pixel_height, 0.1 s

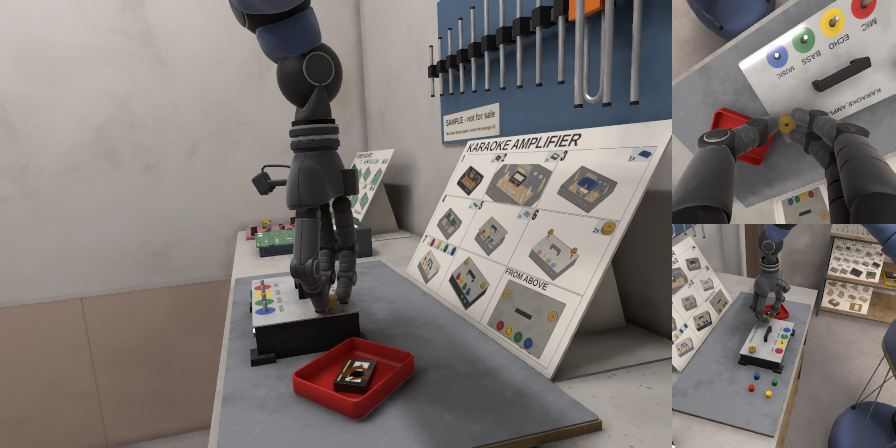R -24 166 506, 0 100 0, 35 0 94, 13, tips 0 -18 176, 15 17 177, -15 17 178. Base. Camera 252, -1 16 99, 100 7 0

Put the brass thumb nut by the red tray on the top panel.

R325290086500546500487t500501500i500499500m500499500 B500500500
